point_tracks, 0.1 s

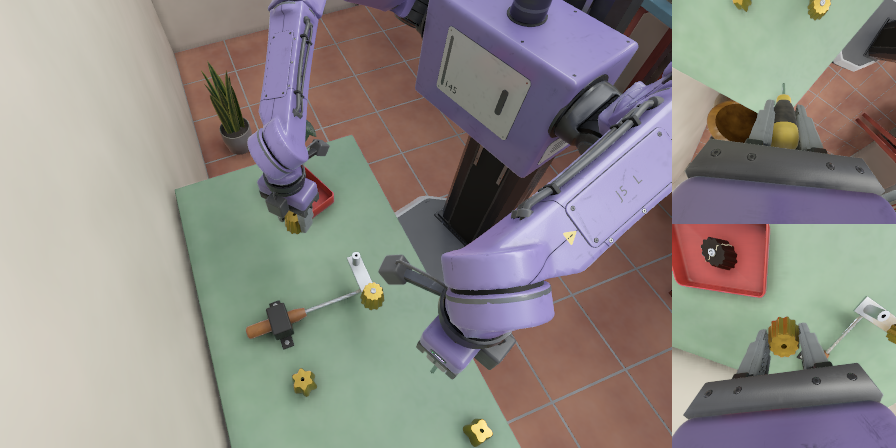R -80 -10 818, 4 50 86, 87 41 -28, 41. L 139 154 518, 5 51 86, 70 -63 33, 28. Base. Camera 823, -3 -51 -86
0: (285.6, 181.7, 0.714)
1: (281.0, 211.4, 0.826)
2: (307.4, 224.2, 0.810)
10: (469.6, 316.7, 0.414)
11: (459.4, 333.2, 0.526)
12: (435.4, 361.6, 0.510)
base: (0.000, 0.000, 0.000)

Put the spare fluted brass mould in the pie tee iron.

0: (316.5, 191.9, 0.687)
1: (308.8, 224.0, 0.796)
2: (333.6, 232.8, 0.784)
10: (470.5, 316.2, 0.414)
11: (453.1, 340.9, 0.521)
12: (443.1, 352.7, 0.514)
